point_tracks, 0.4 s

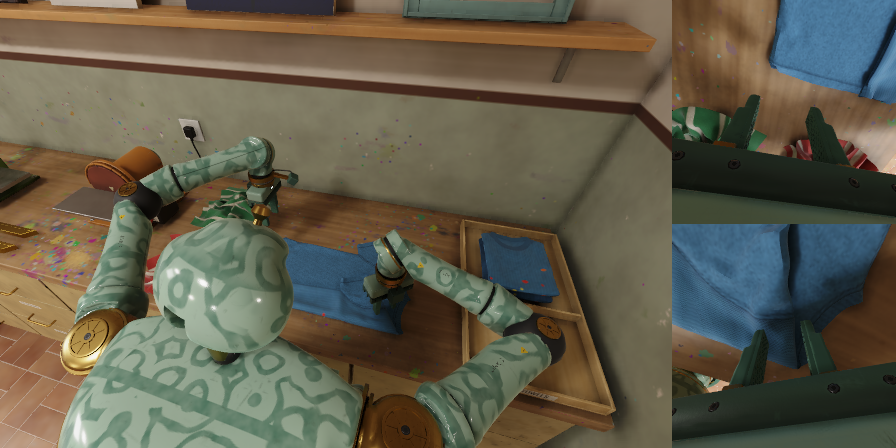R 124 209 796, 1 73 68, 92 -27 28, 36. L -196 -26 928, 2 74 67, -30 65 -70, 50. Base. Camera 738, -1 -73 -68
0: (388.6, 276.0, 0.714)
1: (373.8, 308.7, 0.789)
2: (393.1, 301.2, 0.804)
10: (262.1, 180.8, 0.847)
11: (263.8, 221.9, 0.903)
12: (274.4, 207.0, 0.952)
base: (0.000, 0.000, 0.000)

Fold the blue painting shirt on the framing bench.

0: (388.6, 281.6, 0.730)
1: (375.6, 312.6, 0.805)
2: (391.6, 306.4, 0.818)
10: (262.1, 180.8, 0.847)
11: (263.8, 221.9, 0.903)
12: (274.3, 207.0, 0.952)
